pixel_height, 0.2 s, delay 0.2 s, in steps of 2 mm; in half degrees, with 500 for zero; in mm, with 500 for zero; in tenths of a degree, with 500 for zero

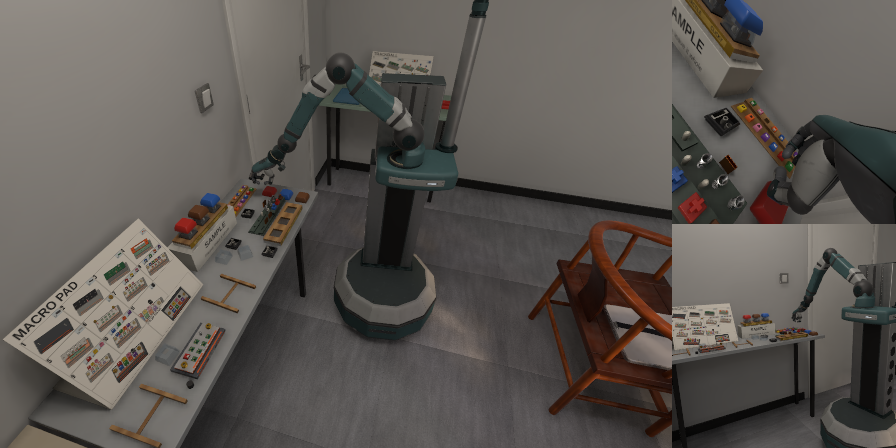R -314 859 1251, -5 100 4, -100 -5 8, 7, tips 17 31 107, 18 63 108, 6 44 74. Base. Camera 1691, 0 65 76, 100 -1 0

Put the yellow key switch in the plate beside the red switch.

R257183412498504501501t500500499i500500500m500500499
